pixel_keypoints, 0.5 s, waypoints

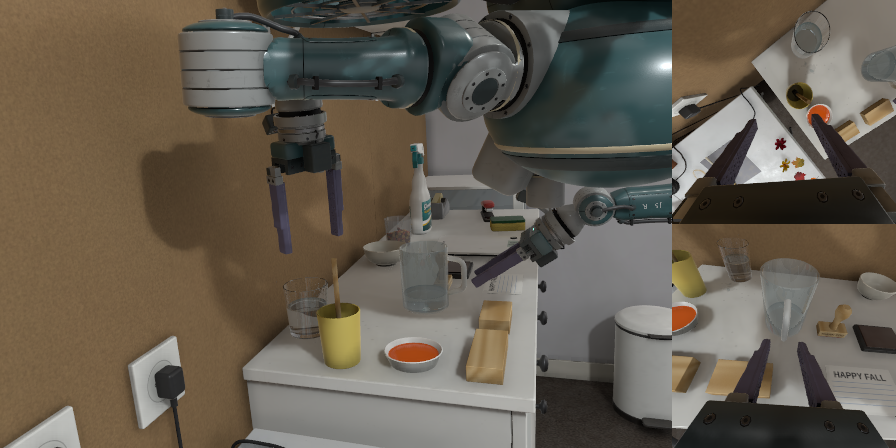R 268 96 1002, -72 56 42, 35 -23 91, 40. L -34 16 766, 8 95 32, 77 -26 58, 80. Camera 393, -8 -97 -21

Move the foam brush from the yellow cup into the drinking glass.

R704520496645581496648565496 L467391500502502500446530500
